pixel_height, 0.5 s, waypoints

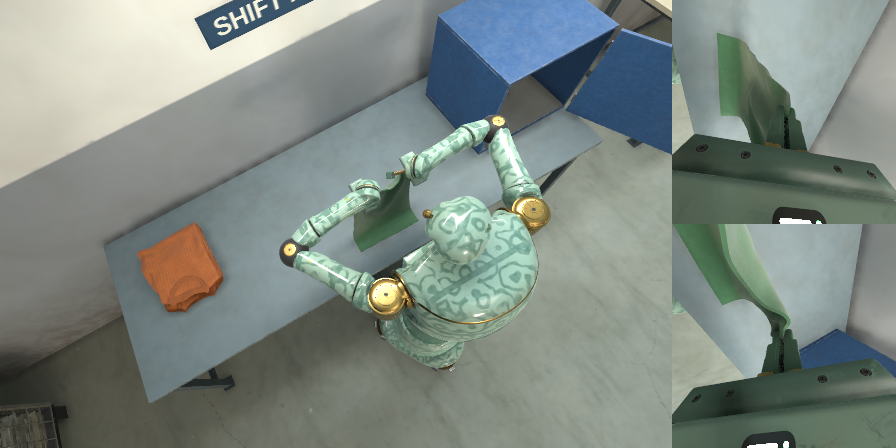R 141 1201 705, -3 89 46, -44 -42 79, 3. L -49 1202 604, -16 90 40, -44 -43 79, 3. Base. Camera 1547, -10 92 39, 99 11 0

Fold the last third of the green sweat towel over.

R398166283500499501497 L350191281502499499497 B500500500
